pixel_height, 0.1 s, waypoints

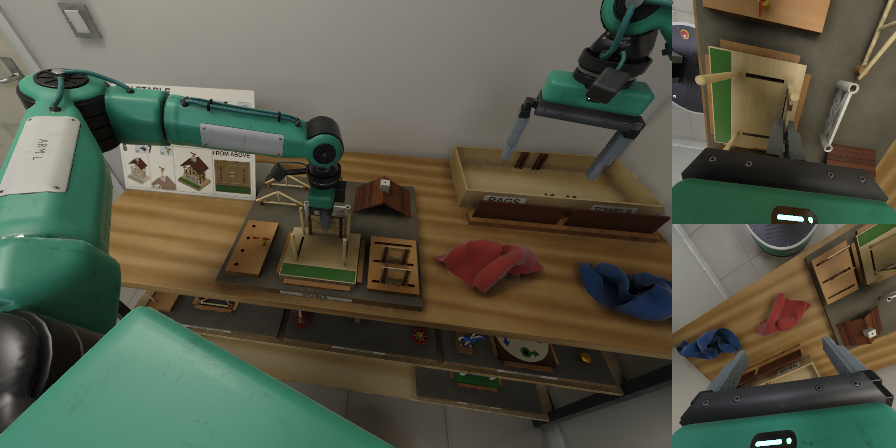R 339 261 387, 0 100 1, -90 0 44, 110. L -25 483 467, 0 100 0, 14 0 99, 4. Camera 575, 0 72 69, 100 0 0

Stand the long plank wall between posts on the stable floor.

R548160314499500500500 L325224081500500500496
